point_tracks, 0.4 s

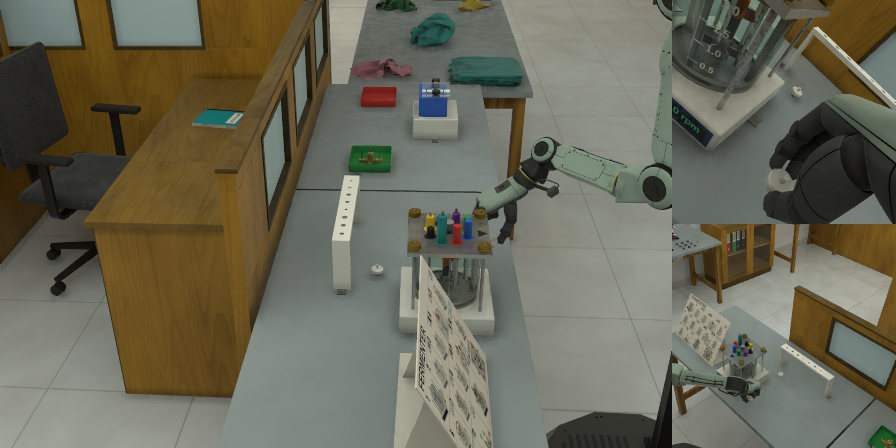R 409 36 2087, -1 87 49, -100 2 -6, 23, tips 19 35 149, 31 77 150, 8 78 149, -13 50 68. Base. Camera 1151, -3 -87 -49
0: (496.7, 196.2, 2.028)
1: (499.7, 236.8, 2.088)
2: (483.3, 237.1, 2.085)
3: (0.019, 0.035, 0.149)
4: (0.031, 0.077, 0.150)
5: (0.008, 0.078, 0.149)
6: (-0.013, 0.050, 0.068)
base: (0.000, 0.000, 0.000)

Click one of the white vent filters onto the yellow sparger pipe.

0: (494.5, 165.2, 1.972)
1: (495.2, 208.1, 2.031)
2: (483.9, 208.2, 2.030)
3: (0.021, 0.053, 0.144)
4: (0.029, 0.067, 0.147)
5: (0.008, 0.070, 0.147)
6: (-0.013, 0.052, 0.067)
